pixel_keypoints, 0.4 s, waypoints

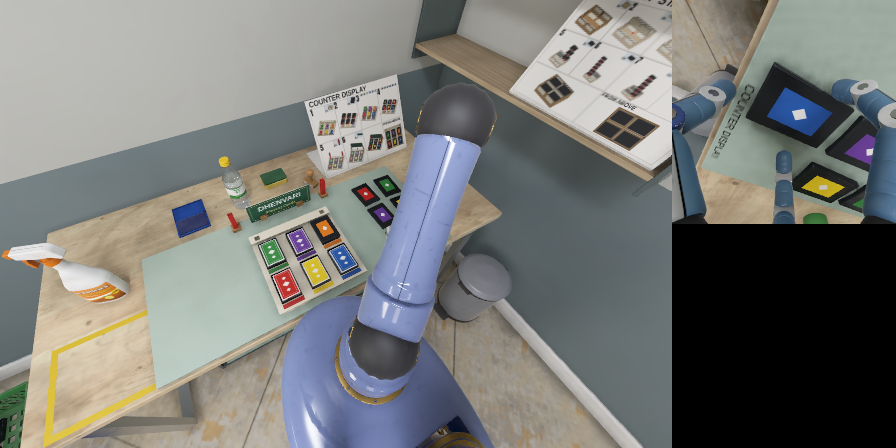R 234 48 872, -1 59 81, -49 -71 51, 92, tips 0 -54 146, 47 27 146, -47 27 146. Base. Camera 780, 0 -59 -81

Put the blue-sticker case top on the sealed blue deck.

R578496525581549520557508525t500500500i500500500m500500500
